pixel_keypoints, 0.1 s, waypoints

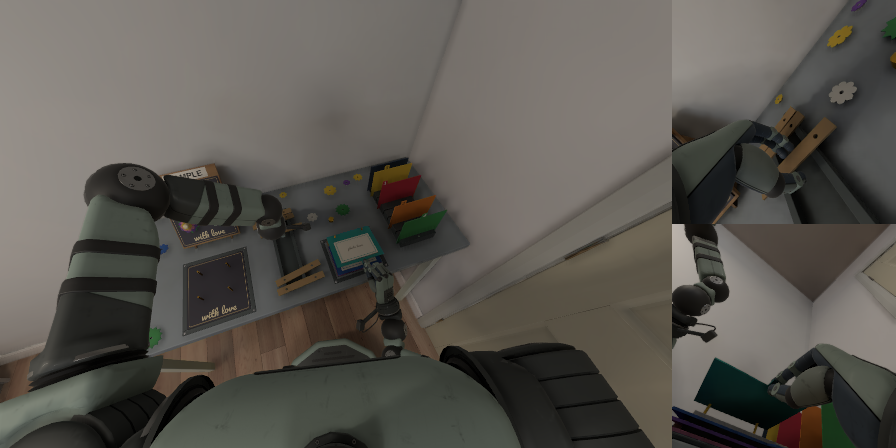R 86 111 661, -48 -72 49, 20 -64 -74, 0, tips 13 34 104, 15 43 106, 6 38 53, -8 36 46. L -180 19 767, -1 54 84, 34 79 -50, 28, tips 12 -19 104, 20 -59 106, 6 -59 105, -9 -34 55. Base. Head -6 57. Camera 684, 0 -54 -84

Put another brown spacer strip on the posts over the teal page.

R554612499528559501530554501t502512496i501490496m500500500r500500500 L437475497446514501443499494t500500500i500502500m500500500r500500500 B500500500 E499499
